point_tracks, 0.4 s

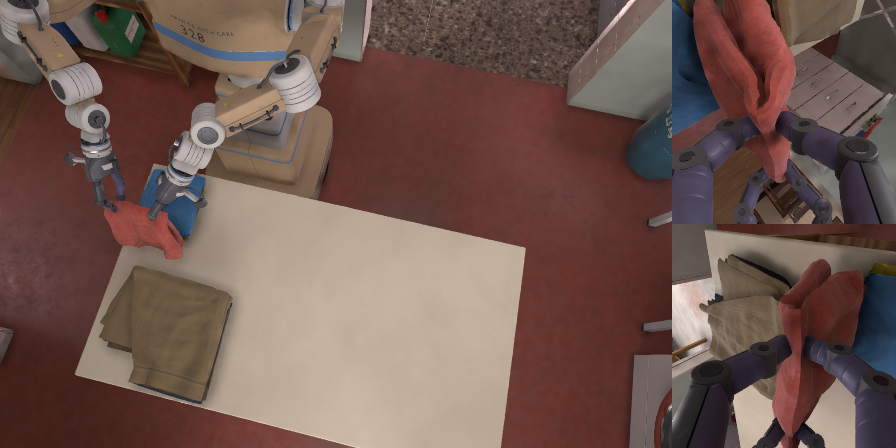R -546 -41 1117, -4 82 57, 17 -56 81, 2, tips 0 -1 144, 0 18 145. L -445 -18 1111, -59 60 54, -17 56 -81, 2, tips 0 1 144, 0 -18 145. Base. Camera 1263, 0 -27 -96
0: (100.4, 162.4, 1.049)
1: (110.2, 208.7, 1.108)
2: (115.4, 203.9, 1.127)
3: (0.000, -0.001, 0.144)
4: (0.000, 0.018, 0.145)
10: (172.1, 183.6, 1.046)
11: (150.5, 218.0, 1.102)
12: (155.1, 213.0, 1.120)
13: (0.000, 0.001, 0.144)
14: (0.000, -0.018, 0.145)
base: (0.000, 0.000, 0.000)

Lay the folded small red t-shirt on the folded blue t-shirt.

0: (107.7, 153.1, 1.069)
1: (116.1, 199.6, 1.125)
2: (120.7, 195.8, 1.142)
3: (0.000, 0.024, 0.126)
4: (0.000, -0.021, 0.122)
10: (178.2, 174.1, 1.066)
11: (156.0, 209.0, 1.119)
12: (160.0, 205.0, 1.136)
13: (0.000, -0.024, 0.127)
14: (0.000, 0.021, 0.123)
base: (0.000, 0.000, -0.001)
